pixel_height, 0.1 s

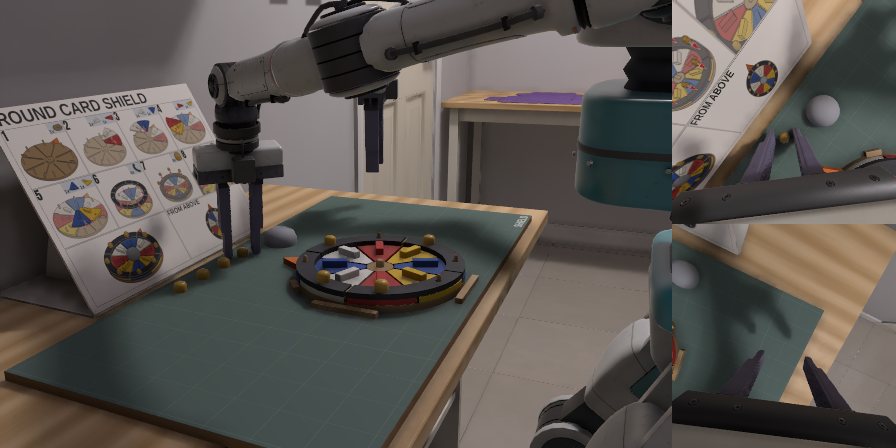R 71 255 1256, 1 100 0, 17 0 99, 71. L -157 332 980, -4 99 11, 94 0 35, 33. Base. Camera 359, -1 29 96, 100 2 0

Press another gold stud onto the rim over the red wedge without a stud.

R374161104 L241245028501500500467 B500500500
